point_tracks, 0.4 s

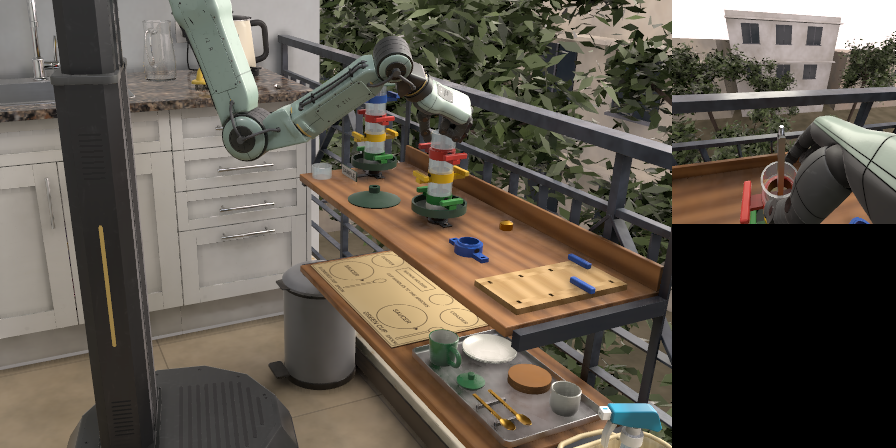R 239 -194 1540, 2 59 81, 100 3 -5, 31, tips 19 21 149, 19 89 150, 8 54 76, -14 51 67. Base. Camera 570, 1 -93 -36
0: (449.4, 94.5, 1.443)
1: (431.7, 134.4, 1.541)
2: (455.2, 134.9, 1.539)
3: (0.019, 0.021, 0.149)
4: (0.019, 0.089, 0.150)
5: (0.008, 0.054, 0.076)
6: (-0.014, 0.051, 0.067)
base: (0.000, 0.000, 0.000)

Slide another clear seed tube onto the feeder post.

0: (449.2, 97.6, 1.445)
1: (434.8, 137.4, 1.543)
2: (451.7, 137.7, 1.542)
3: (0.020, 0.026, 0.148)
4: (0.020, 0.084, 0.149)
5: (0.008, 0.055, 0.076)
